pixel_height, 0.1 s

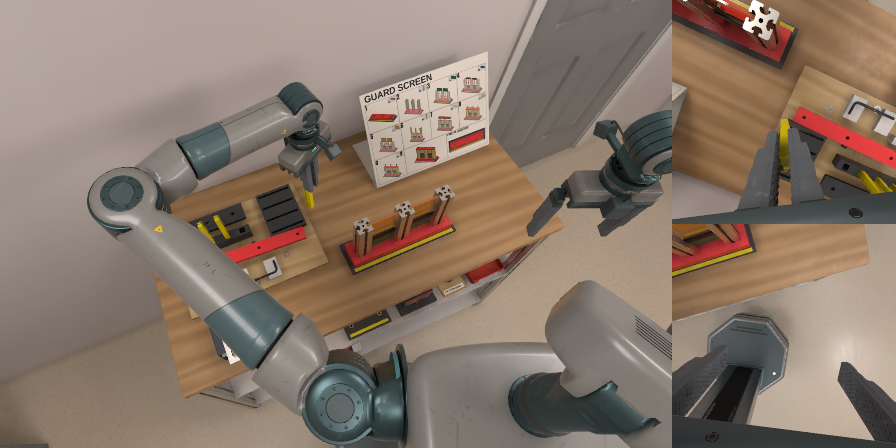R 434 706 352, 0 100 0, 100 0 -1, 128. L -85 815 538, 0 100 0, -55 0 -83, 11. Base. Camera 1084, -3 89 46, 100 3 0

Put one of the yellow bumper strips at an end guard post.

L336178279501480500489 B500500500
